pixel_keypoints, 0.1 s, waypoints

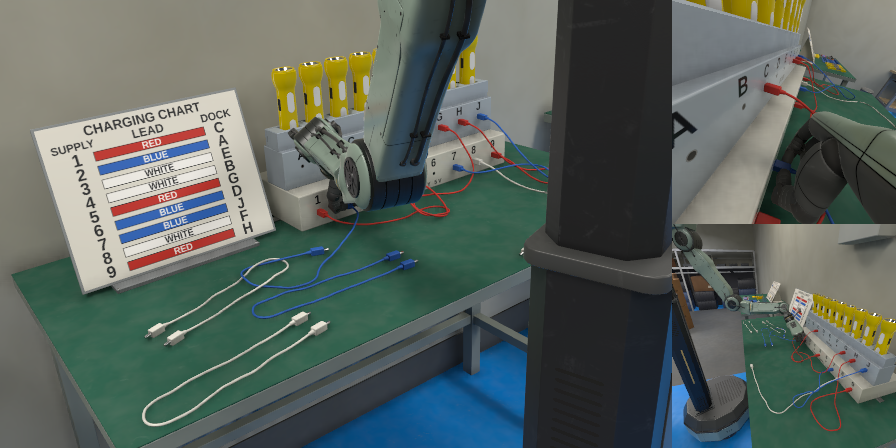R 28 -32 1502, -14 73 67, 85 -26 45, 1, tips 22 42 128, 24 68 131, 8 54 75, -14 52 67. Base. Camera 599, -7 -91 -40

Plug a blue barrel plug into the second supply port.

R519409504507474505513472503t505519490i505481488m500500500r500499500 B500500500
